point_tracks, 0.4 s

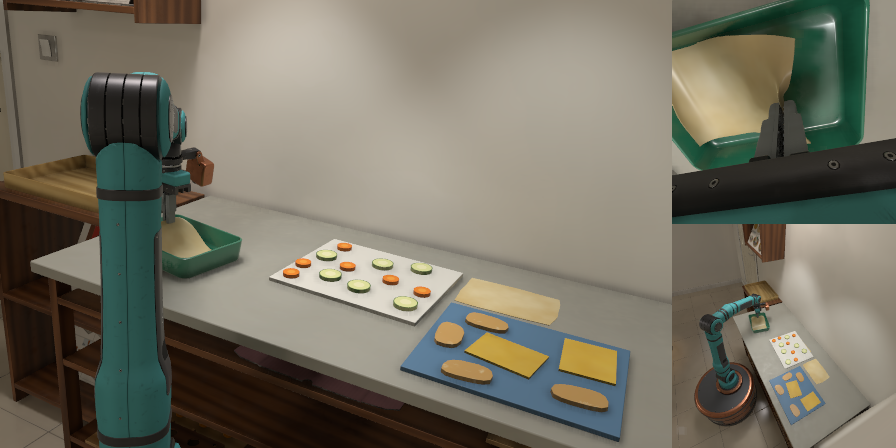R -405 -16 1497, -6 94 33, -79 -25 56, 3. Camera 600, 7 -94 -33
0: (166.7, 168.3, 1.458)
1: (171.0, 217.6, 1.491)
2: (164.9, 215.3, 1.504)

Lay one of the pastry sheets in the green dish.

0: (154.8, 187.9, 1.503)
1: (159.1, 235.3, 1.536)
2: (153.2, 232.8, 1.549)
